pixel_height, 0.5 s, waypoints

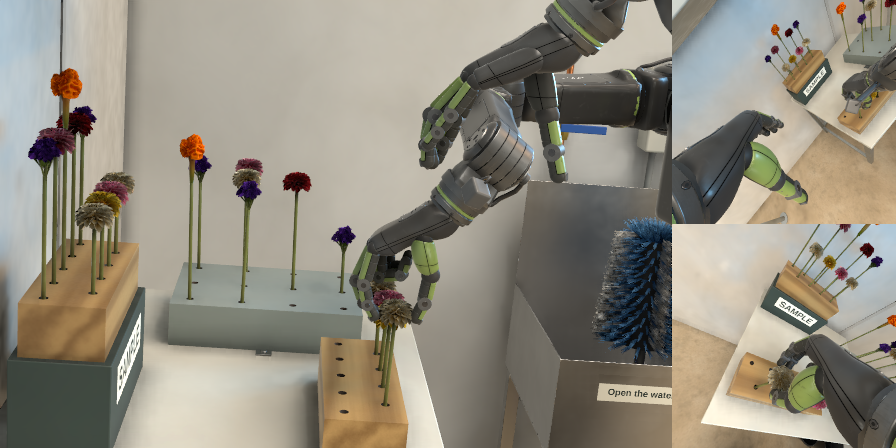R 106 441 1273, 1 100 -3, -99 2 17, 36, tips 15 21 125, 24 71 125, 6 73 125, -10 41 64, -21 39 58. L 168 204 1037, 0 100 0, 95 0 -31, 96, tips 15 12 123, 21 -106 124, 4 -106 125, -13 -107 122, -28 -104 102. Base. Camera 631, 2 26 97, 100 -8 0

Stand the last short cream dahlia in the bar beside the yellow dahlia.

R393327166500500500499i500500500m500500500r500500500l500500500 L495161426500500500500 B500500500
